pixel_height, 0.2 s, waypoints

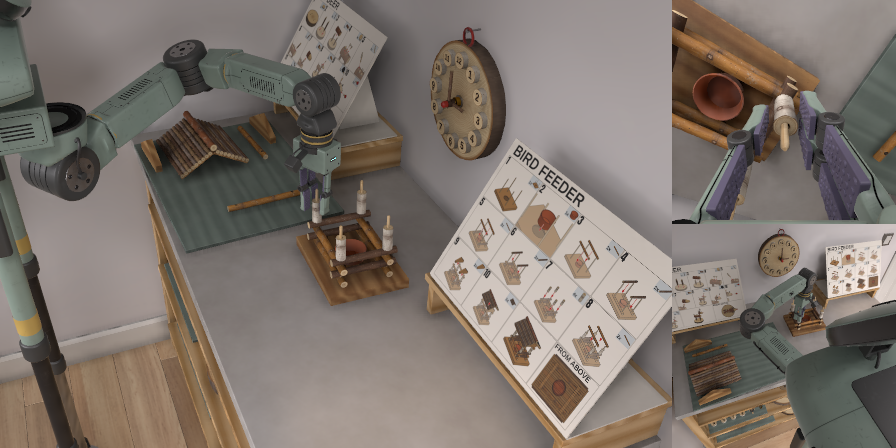R -34 853 1306, -1 100 1, -77 -1 63, 28. Base. Camera 982, 0 57 82, 100 -1 0

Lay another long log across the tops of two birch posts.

R316174194499500499500 B500500500
